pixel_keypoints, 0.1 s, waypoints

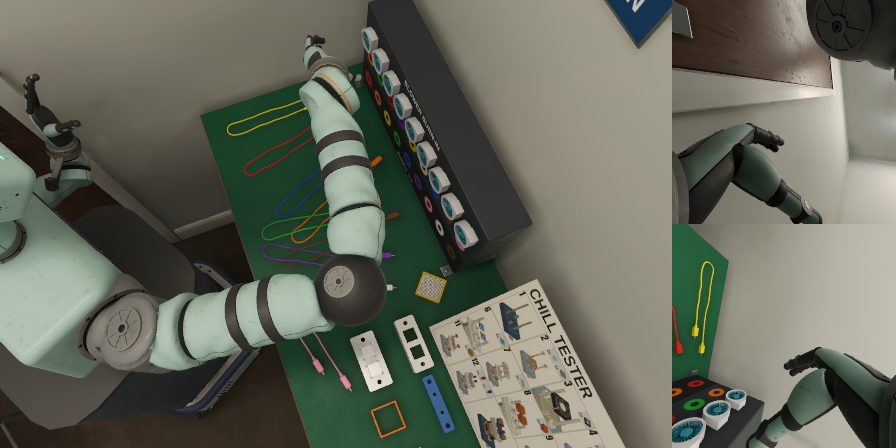R 4 -297 869, 51 -33 79, -73 -66 20, 81, tips 13 -10 103, 18 89 104, 3 90 105. L -518 -222 877, 69 -28 -67, 62 70 35, 81, tips 13 10 103, 18 -89 104, 3 -90 105. Base. Camera 1875, 0 -31 -95

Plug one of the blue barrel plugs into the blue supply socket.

R467283547521298543483251542t500500500i500500500m500500500 L213370536251363538209302540t500500500i500500500m500500500 B500500500
